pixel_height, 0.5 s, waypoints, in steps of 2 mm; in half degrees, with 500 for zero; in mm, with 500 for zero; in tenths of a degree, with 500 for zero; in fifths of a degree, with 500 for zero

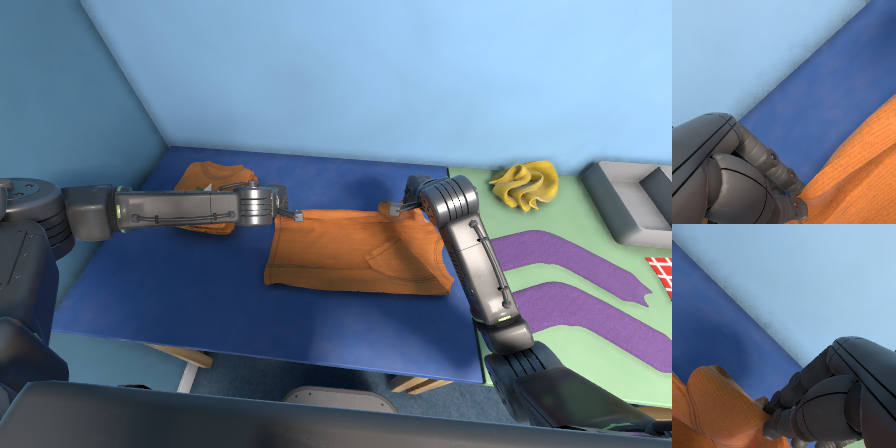R 170 498 413, 0 99 17, 3 -17 99, 0, tips 12 35 106, 19 44 106, 3 43 107, -11 38 102, -24 40 92. L -134 553 435, 0 99 12, -4 12 -99, 0, tips 13 -31 105, 18 -43 106, 3 -43 106, -11 -38 102, -24 -40 92. Base. Head 5 54. Camera 1380, 0 81 58, 100 0 0

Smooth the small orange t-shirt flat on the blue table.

R408218434507511499500t507543474i496475487m502486492r500500500l500501500 L281215412506500499500t506460475i496525487m501511494r500500500l500500500 B500500500
